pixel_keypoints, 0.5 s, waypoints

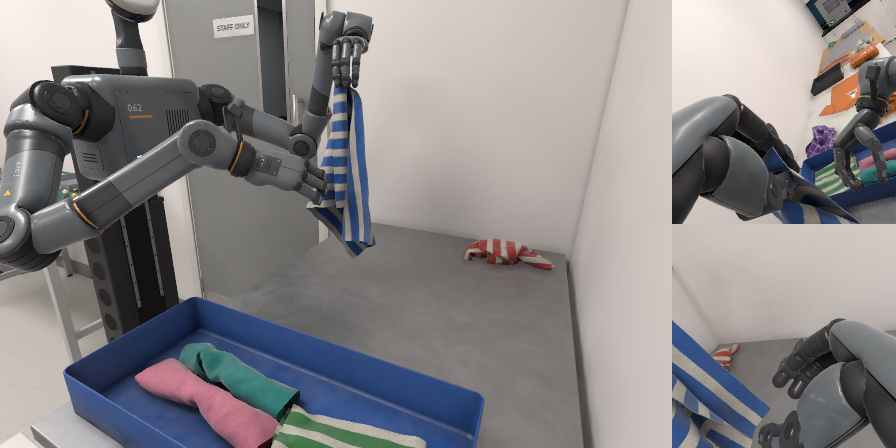R -55 -79 748, 40 31 87, 88 14 -45, 34, tips 17 22 124, 26 72 125, 6 72 125, -15 72 121. L 13 -313 821, -6 99 -9, 14 10 99, 0, tips 17 -47 120, 24 -57 124, 6 -57 124, -13 -53 121. Base. Camera 1260, 0 -95 -32

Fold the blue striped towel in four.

R441399500462439498482442502t500500500i500500500m500500500r500500500 L508214500t503488495i499512495m500504498r500499500 B500500500
